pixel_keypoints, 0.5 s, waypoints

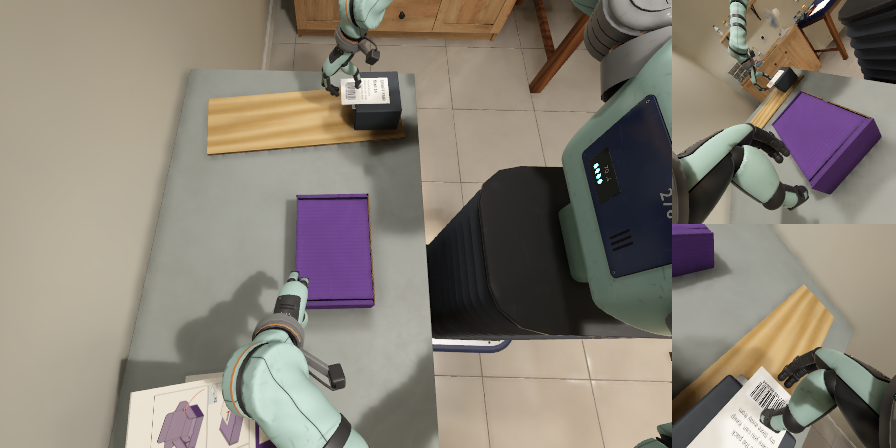R 25 -321 789, 37 30 88, -93 14 34, 40, tips 13 13 104, 17 66 105, 3 66 105. L -60 136 557, -1 34 94, -3 94 -34, 42, tips 13 -13 104, 18 -67 105, 3 -67 105. Base. Camera 1533, 0 -33 -94

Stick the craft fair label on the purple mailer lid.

R494235491527287491501299494t500500500i500500500m500500500 L455606500462651499465590502t500500500i500500500m500499500
